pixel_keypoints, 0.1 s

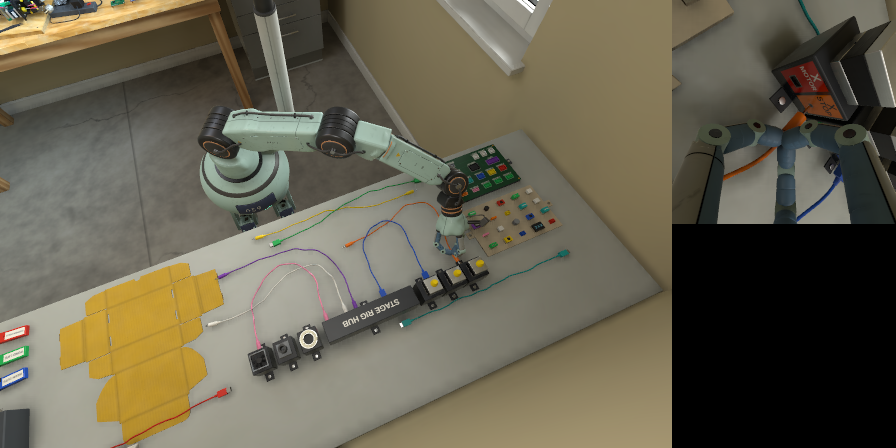R 374 95 1034, 20 86 47, -72 45 -52, 0, tips 0 -9 133, 5 3 130, -6 6 134. Base. Camera 1019, -4 -44 -90

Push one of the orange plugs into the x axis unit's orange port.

R615496497619541500613548495t500514489i486493488m518487482 B500500500
